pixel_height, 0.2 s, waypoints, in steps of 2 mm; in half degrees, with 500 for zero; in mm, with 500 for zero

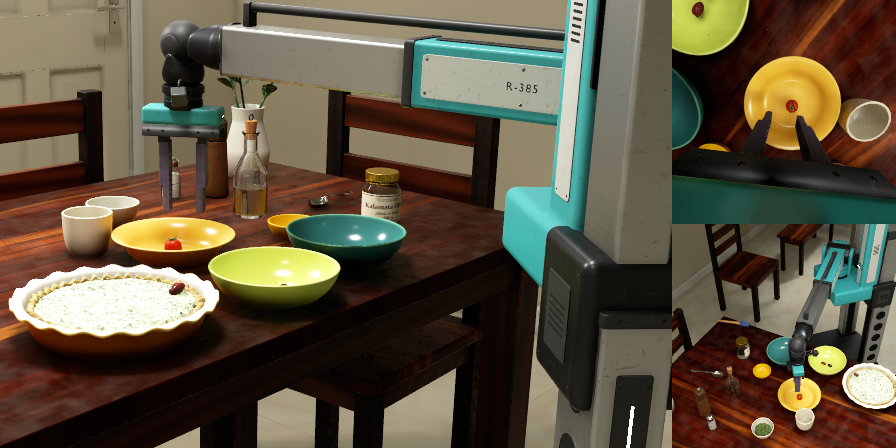R -240 453 1761, 1 100 0, -100 1 9, 44. Camera 1307, 1 26 97, 100 -3 0

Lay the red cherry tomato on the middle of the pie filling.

R173210422500500501500
